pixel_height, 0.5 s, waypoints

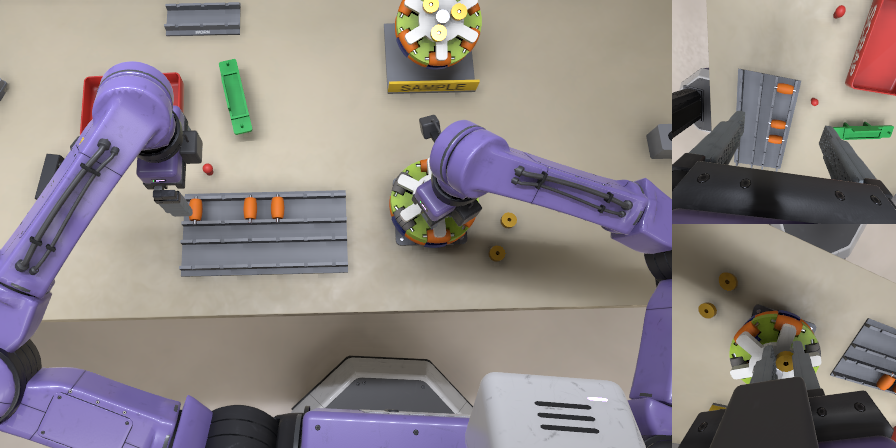R 159 863 275, 0 100 0, -85 0 -53, 24. L -218 788 307, 0 100 0, -3 0 100, 94. Base. Camera 963, 0 96 29, 100 0 0

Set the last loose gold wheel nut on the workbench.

R433212100500588500515 L181175175 B500500500
